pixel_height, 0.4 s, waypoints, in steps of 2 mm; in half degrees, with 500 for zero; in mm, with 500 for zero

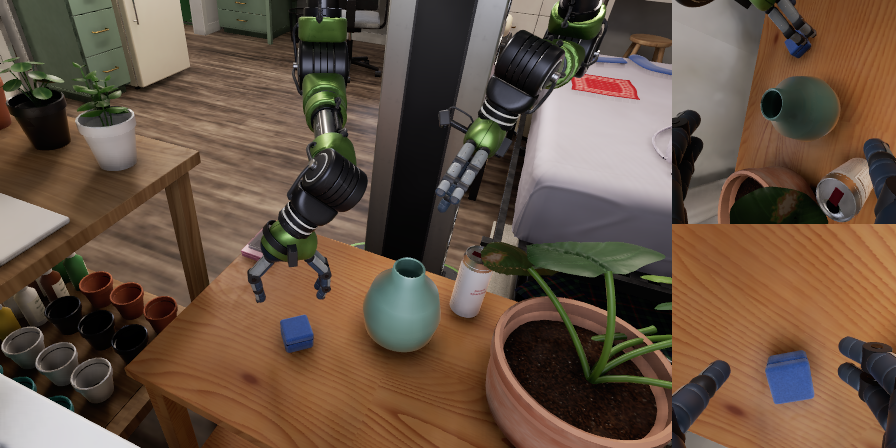R -57 567 544, 0 100 1, 98 0 21, 87, tips 0 -53 145, 12 52 147, -12 52 147. L 200 398 602, -49 71 -51, 21 66 72, 126, tips 0 75 145, 12 -74 147, -12 -74 147. Camera 1265, 2 61 80, 100 -4 0

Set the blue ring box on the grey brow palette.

R296313344499488499501t500500500i500500500m500500500 L446197433
